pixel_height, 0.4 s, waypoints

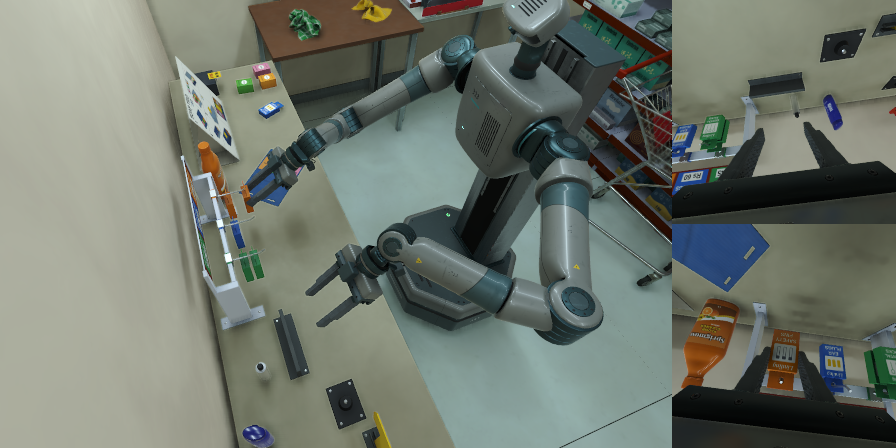R -272 940 779, -77 58 -28, 34 0 -94, 49. L -47 866 376, -66 71 -25, 35 0 -94, 72. Base. Camera 1093, 0 81 58, 100 0 0

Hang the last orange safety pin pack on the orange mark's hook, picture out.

R242198148500500500496 L316306227 B500500500
